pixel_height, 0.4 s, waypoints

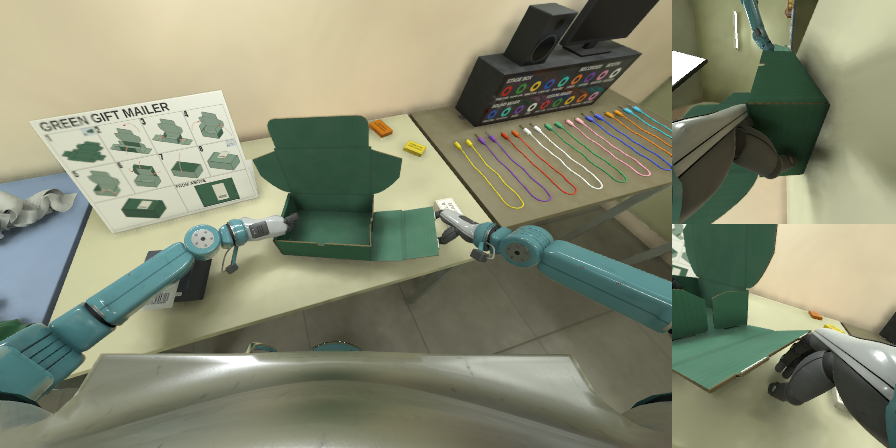R 247 540 312, -49 87 6, -19 -17 97, 18, tips 15 30 124, 21 64 125, 4 63 125. L -134 531 353, 27 65 71, -93 36 3, 4, tips 14 -37 124, 23 -53 125, 5 -58 124. Base. Head 0 57. Camera 565, 0 84 54, 100 0 0

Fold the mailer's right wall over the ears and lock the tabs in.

R424229026500491500501t500500500i500500500m500499500 L291221032502500531496t509472487i496518491m500511495 B500500500
